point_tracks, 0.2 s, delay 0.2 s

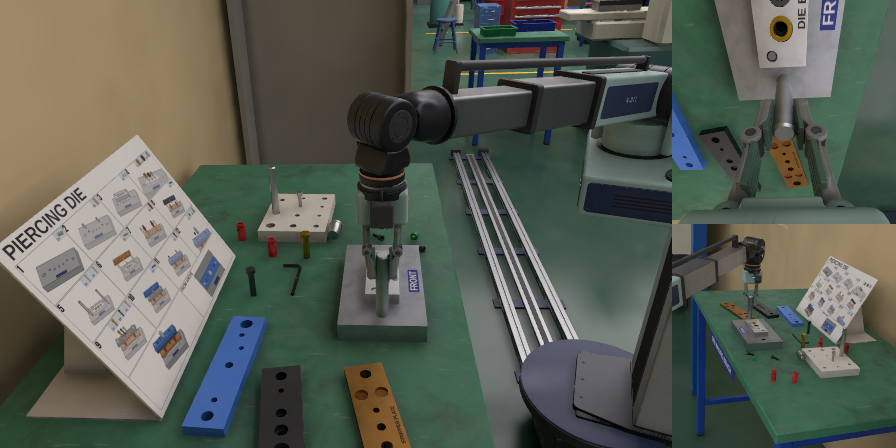R 70 66 808, 4 88 46, 100 0 -9, 19. Base. Camera 556, -4 -89 -46
0: (380.9, 194.4, 0.753)
1: (368.3, 266.0, 0.810)
2: (394.2, 266.1, 0.806)
base: (0.000, 0.000, 0.000)

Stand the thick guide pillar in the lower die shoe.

0: (381.0, 196.2, 0.754)
1: (365.1, 267.5, 0.812)
2: (397.6, 267.7, 0.807)
